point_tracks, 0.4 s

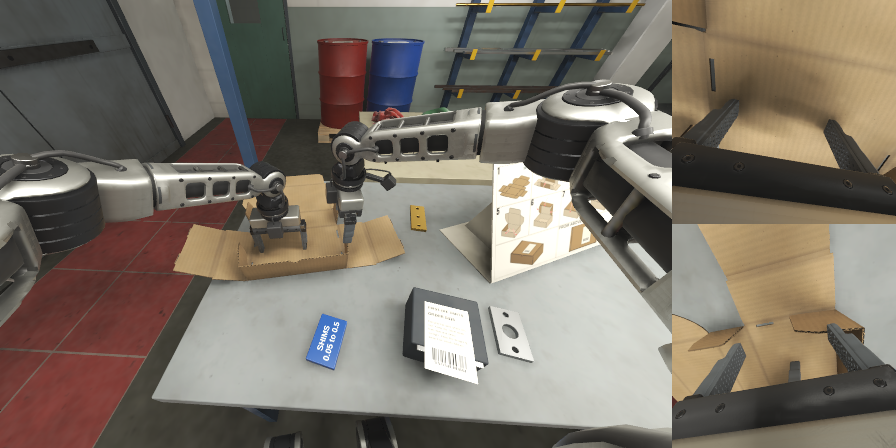R 19 -7 559, -5 66 75, 15 75 -64, 100. L -143 59 605, 0 72 69, 100 -7 7, 104. Base. Head -8 44. Camera 475, 0 -72 -69
0: (346.7, 181.9, 0.468)
1: (338.8, 203.5, 0.597)
2: (346.9, 239.2, 0.520)
10: (273.8, 211.3, 0.521)
11: (305.2, 243.2, 0.609)
12: (258.8, 246.6, 0.600)
base: (0.000, 0.000, 0.000)
head: (-0.139, 0.766)

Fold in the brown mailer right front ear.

0: (346.0, 171.8, 0.459)
1: (337.8, 193.3, 0.590)
2: (345.6, 230.8, 0.515)
10: (275.4, 216.5, 0.530)
11: (305.0, 248.3, 0.618)
12: (258.9, 250.6, 0.607)
head: (-0.140, 0.765)
